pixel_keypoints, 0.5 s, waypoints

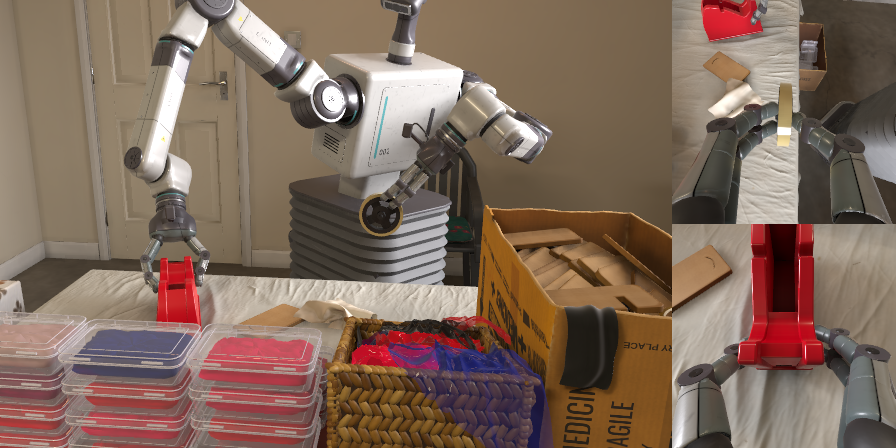R -308 111 1236, 16 92 -36, -96 7 -26, 61, tips 0 -40 145, 12 38 146, -12 38 146. L 110 -54 1272, -68 68 27, 10 -28 96, 11, tips 0 15 145, 12 -13 146, -12 -13 146. Camera 504, 1 -96 -28

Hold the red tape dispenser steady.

R330486543367554575342567554t500531491i500474494m500474494 L597394500554456496554460504t500482492i500514494m500515493
